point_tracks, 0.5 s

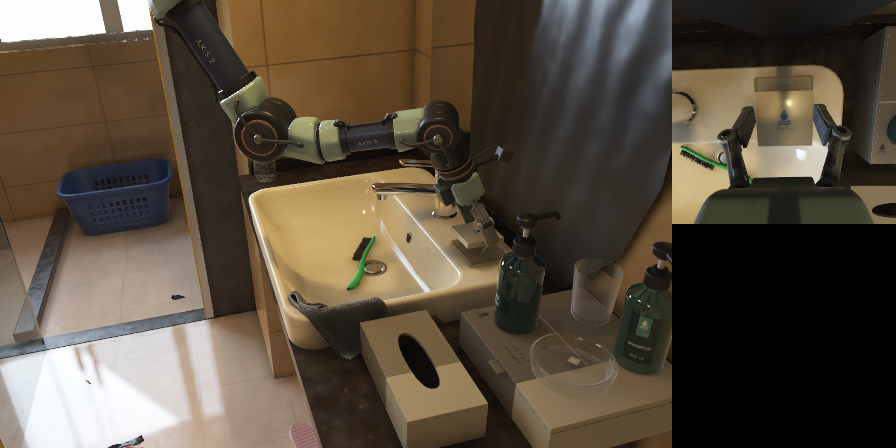R 275 7 1130, 43 74 51, 26 44 -86, 73. Base. Camera 677, -5 -88 -47
0: (458.7, 177.6, 1.068)
1: (468.0, 216.0, 1.170)
2: (490.9, 238.0, 1.090)
base: (0.000, 0.000, 0.000)

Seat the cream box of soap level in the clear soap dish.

0: (465.1, 191.6, 1.085)
1: (474.1, 228.6, 1.186)
2: (496.5, 250.5, 1.108)
